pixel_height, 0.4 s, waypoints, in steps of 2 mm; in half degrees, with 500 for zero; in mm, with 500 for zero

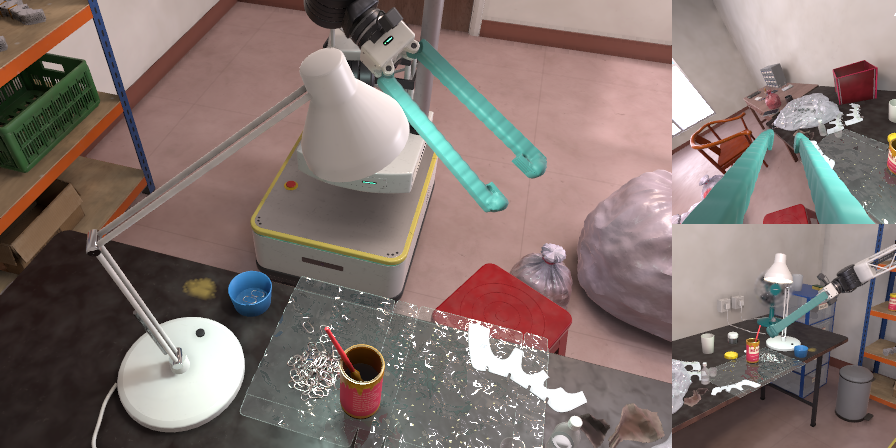R 270 588 662, 67 49 -56, -74 45 -50, 54. Camera 1578, 0 72 70, 100 0 0

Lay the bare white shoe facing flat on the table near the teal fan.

R518276434504544529500
